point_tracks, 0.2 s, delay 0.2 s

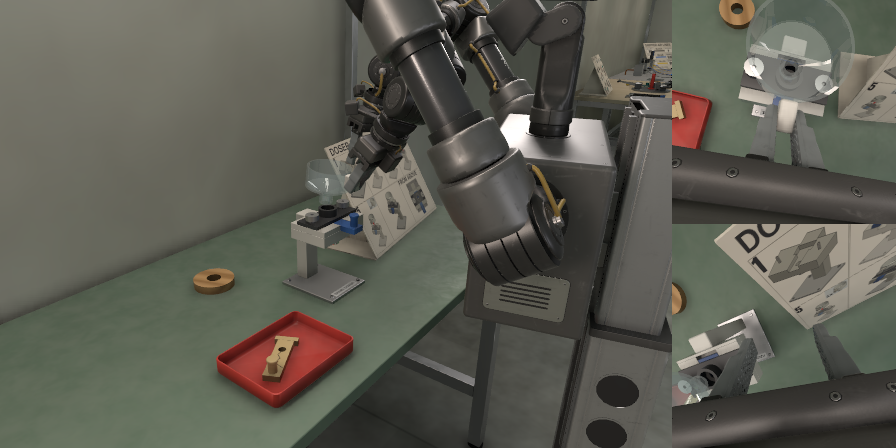R 61 -155 1214, -23 86 46, 73 -15 66, 60. L 37 -78 1034, -44 65 62, 60 -30 74, 15. Camera 570, 0 -93 -38
0: (375.2, 107.1, 1.159)
1: (349.0, 157.7, 1.187)
2: (373.0, 155.3, 1.240)
10: (383.8, 138.4, 0.959)
11: (358.5, 181.5, 1.047)
12: (348.3, 185.7, 1.021)

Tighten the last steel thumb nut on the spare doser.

0: (389.2, 96.8, 1.202)
1: (364.3, 146.3, 1.226)
2: (376.2, 139.4, 1.294)
10: (384.0, 140.7, 0.962)
11: (356.8, 184.4, 1.044)
12: (351.0, 186.9, 1.029)
